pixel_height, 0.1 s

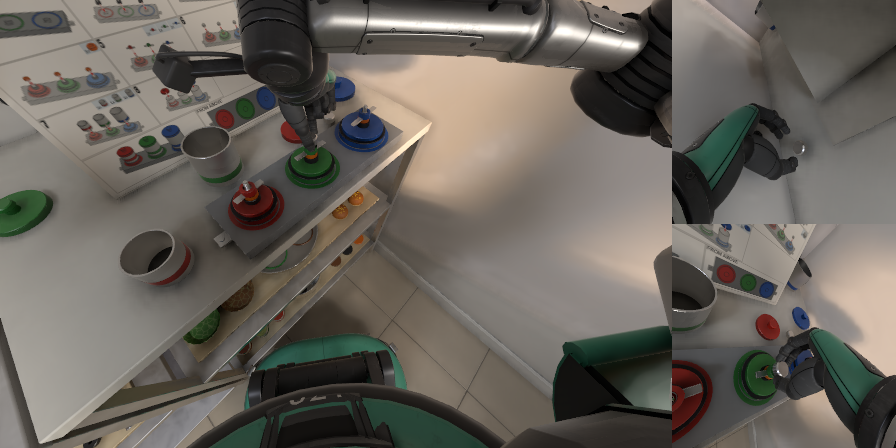R -37 258 316, 15 99 5, -10 -4 99, 19, tips 14 30 124, 24 64 125, 7 64 124, -10 42 56, -22 42 51. L -557 304 430, -16 98 14, -61 1 -79, 38, tips 15 -20 124, 23 -73 125, 6 -73 125, -10 -40 66, -22 -39 60. Base. Camera 353, 3 87 50, 100 -4 0

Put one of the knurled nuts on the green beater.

R308138093500520499485t505517495i499492498m500492497r499500500l501499501 L059110049500500500501t500500500i500500500m500499500r501500500l500501500 B500500500
